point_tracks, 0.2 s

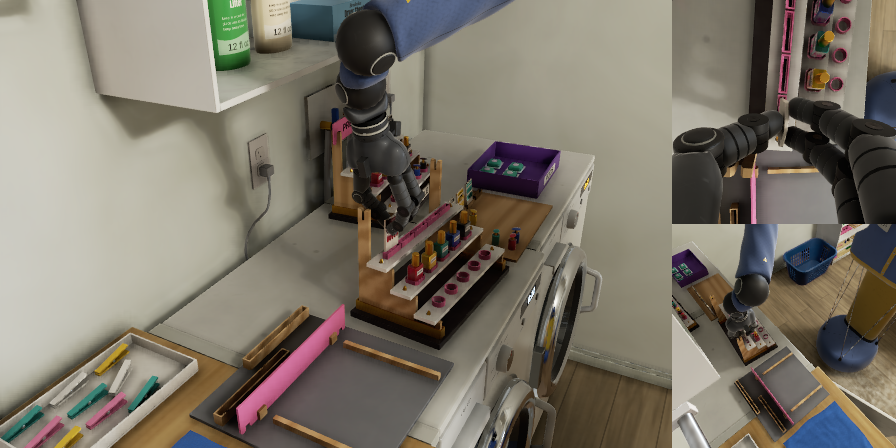R 97 -10 1140, 22 77 59, 82 18 -54, 0, tips 0 -12 176, 15 12 177, -15 9 178. Camera 720, -4 -89 -46
0: (377.4, 161.1, 1.068)
1: (384.9, 216.3, 1.145)
2: (394.8, 218.2, 1.134)
3: (0.000, -0.012, 0.176)
4: (0.015, 0.012, 0.177)
5: (-0.015, 0.009, 0.178)

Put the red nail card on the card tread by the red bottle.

0: (377.5, 164.7, 1.071)
1: (385.0, 219.6, 1.148)
2: (394.8, 221.6, 1.137)
3: (0.000, -0.010, 0.176)
5: (-0.015, 0.007, 0.177)
